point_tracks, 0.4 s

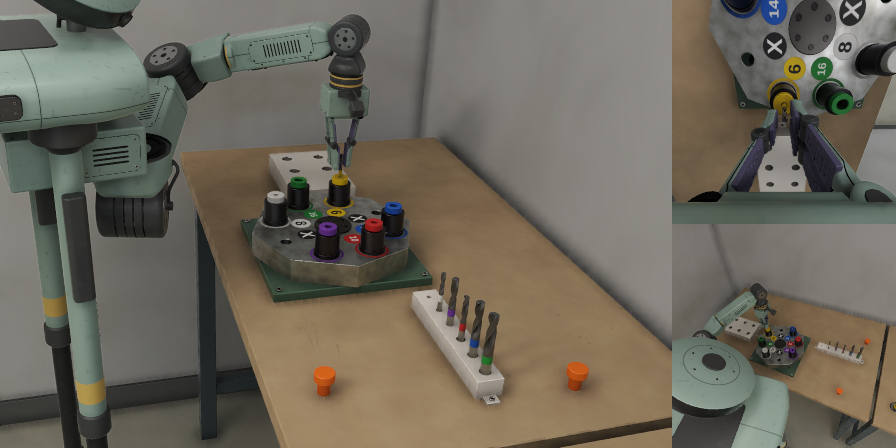R 9 -132 1685, -7 90 44, -95 7 -29, 15. Base. Camera 787, 5 -89 -44
0: (343.8, 98.9, 1.633)
1: (347.8, 156.3, 1.690)
2: (330.9, 157.2, 1.680)
base: (0.000, 0.000, 0.000)

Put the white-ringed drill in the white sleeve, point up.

0: (351.3, 78.6, 1.591)
1: (357.8, 138.1, 1.650)
2: (335.4, 139.1, 1.637)
